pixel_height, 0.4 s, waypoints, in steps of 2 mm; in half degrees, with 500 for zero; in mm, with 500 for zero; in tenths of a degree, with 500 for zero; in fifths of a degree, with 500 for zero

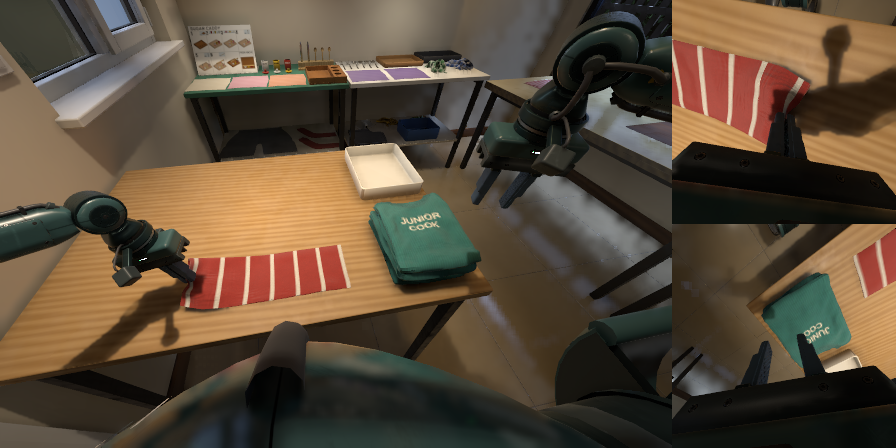R 267 265 317, -1 100 9, -98 -3 18, 36. L -328 463 286, 24 97 4, -96 24 -16, 2. Base. Head -10 46. Camera 1317, 0 72 69, 100 0 0

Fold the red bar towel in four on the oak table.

R491197526 L172264450501501494499 B500500500
